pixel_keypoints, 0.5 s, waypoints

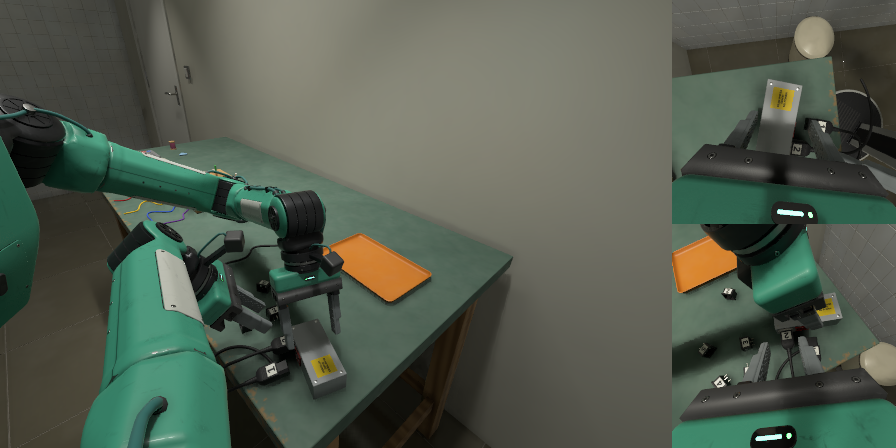R -132 158 551, 57 56 60, 41 45 -80, 41. L -40 188 549, 11 98 17, -91 17 -38, 74. Camera 510, 2 -88 -48

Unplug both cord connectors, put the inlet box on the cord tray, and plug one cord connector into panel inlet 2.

R367589500 L471602557454706558503683553
